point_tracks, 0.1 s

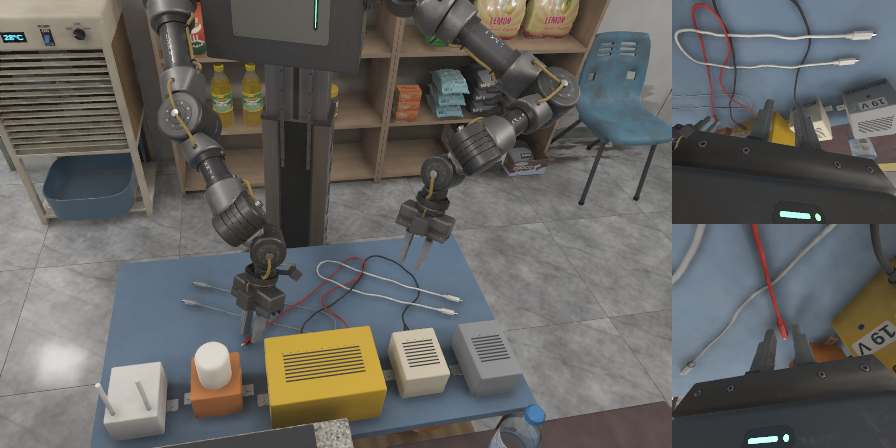R -181 232 1069, -21 90 37, 76 39 -52, 23. L 164 78 1094, -26 88 40, 84 40 -36, 28. Base. Camera 937, 6 -72 -69
0: (259.0, 283.2, 1.024)
1: (243.4, 326.5, 1.080)
2: (257.1, 336.8, 1.057)
10: (428.2, 209.9, 1.046)
11: (420.1, 263.7, 1.085)
12: (400.2, 254.2, 1.102)
base: (0.000, 0.000, 0.000)

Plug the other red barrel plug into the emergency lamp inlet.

0: (259.0, 286.1, 1.029)
1: (243.4, 329.1, 1.085)
2: (257.0, 339.4, 1.062)
10: (428.2, 209.8, 1.046)
11: (420.1, 263.7, 1.085)
12: (400.2, 254.2, 1.102)
